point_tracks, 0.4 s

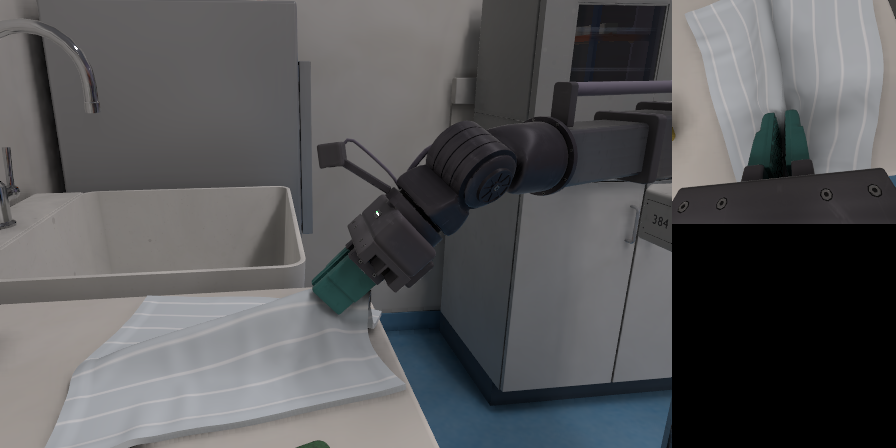R -3 67 518, -72 68 14, -8 -28 96, 8. Camera 1133, 0 -96 -29
0: (420.4, 208.6, 0.501)
1: (333.1, 295.1, 0.504)
2: (331.0, 283.9, 0.531)

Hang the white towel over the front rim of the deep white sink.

0: (424.3, 159.1, 0.487)
1: (332.9, 246.4, 0.492)
2: (331.1, 238.5, 0.515)
